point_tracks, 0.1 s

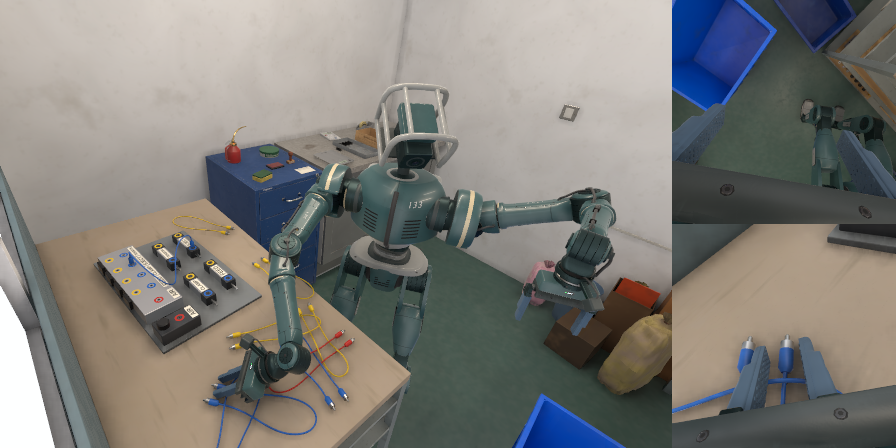R -276 390 858, -87 42 27, 1 -52 85, 30. L 484 223 815, -8 85 52, -95 -23 21, 110. Base. Camera 817, 8 -85 -52
0: (261.3, 369.4, 0.826)
1: (217.8, 394.2, 0.837)
2: (223.7, 375.4, 0.879)
10: (568.2, 280.2, 0.753)
11: (515.9, 312.3, 0.829)
12: (577.0, 328.4, 0.801)
base: (0.000, 0.000, 0.000)

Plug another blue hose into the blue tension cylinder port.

0: (261.6, 370.9, 0.828)
1: (218.4, 395.8, 0.839)
2: (224.2, 376.9, 0.882)
10: (568.1, 280.3, 0.753)
11: (515.8, 312.4, 0.829)
12: (576.9, 328.5, 0.801)
